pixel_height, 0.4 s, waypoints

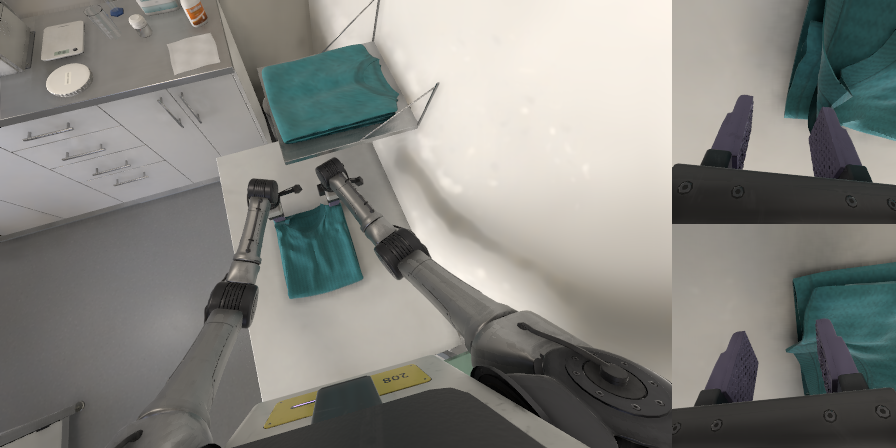R -17 791 371, 0 100 0, 31 0 -95, 52. L -220 790 306, 0 100 0, 31 0 -95, 51. Base. Head -14 72. Camera 857, 0 95 31, 100 0 0

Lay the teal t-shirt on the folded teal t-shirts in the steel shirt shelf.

R333203074494503498518 L277218078500500500519 B500500500 E500554
